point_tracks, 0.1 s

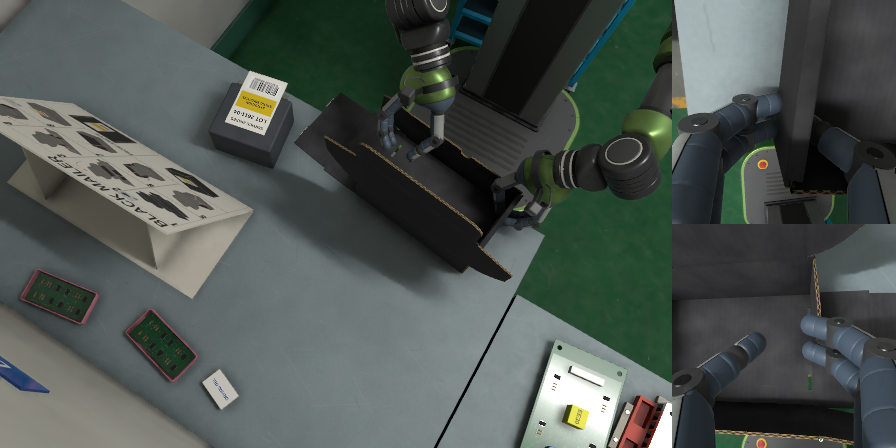R 112 -134 1004, -31 75 58, -82 -52 23, 27, tips 0 -23 145, 12 21 146, -12 22 146. L 305 -19 1041, -30 48 83, -79 -61 7, 6, tips 0 13 143, 12 -9 145, -12 -11 145. Base. Camera 1812, 1 -32 -95
0: (428.8, 82.8, 0.934)
1: (412.3, 151.9, 0.998)
2: (388.9, 138.4, 1.009)
3: (0.000, -0.023, 0.145)
4: (0.012, 0.021, 0.146)
5: (-0.012, 0.022, 0.146)
10: (546.6, 175.5, 0.942)
11: (500.5, 207.9, 1.042)
12: (512.1, 216.6, 1.040)
13: (0.000, 0.013, 0.143)
14: (0.012, -0.009, 0.145)
15: (-0.012, -0.011, 0.145)
base: (0.000, 0.000, 0.000)

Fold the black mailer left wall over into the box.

0: (435.9, 94.8, 0.919)
1: (432.0, 164.7, 0.984)
2: (406.9, 154.4, 1.001)
3: (0.000, -0.023, 0.146)
10: (546.0, 176.5, 0.944)
11: (501.2, 209.4, 1.044)
12: (510.3, 216.3, 1.043)
13: (0.000, 0.007, 0.142)
14: (0.012, -0.005, 0.144)
15: (-0.012, -0.006, 0.143)
